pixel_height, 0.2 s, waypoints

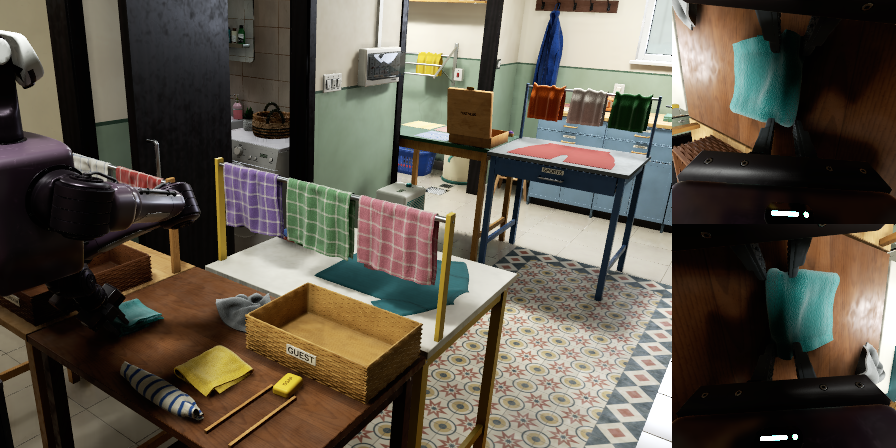R -547 810 1393, 23 83 51, 51 -55 67, 26. L -631 811 1458, 42 83 36, -51 55 -66, 26. Base. Camera 839, 1 34 94, 100 -3 0

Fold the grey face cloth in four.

R119324030500500500500 L096311030500500500500 B500500500
